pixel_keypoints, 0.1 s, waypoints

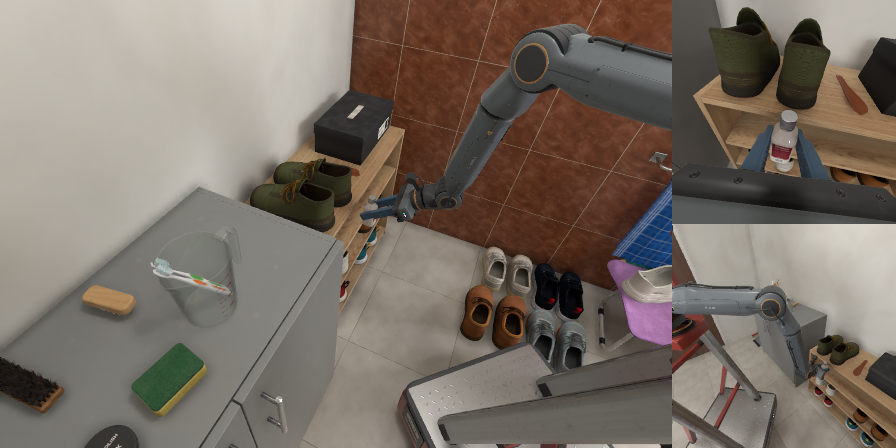R 100 -41 1197, -79 18 58, 35 -65 68, 39. Camera 1427, 4 -71 -70

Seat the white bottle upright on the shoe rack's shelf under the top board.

R563475563531487572533481549
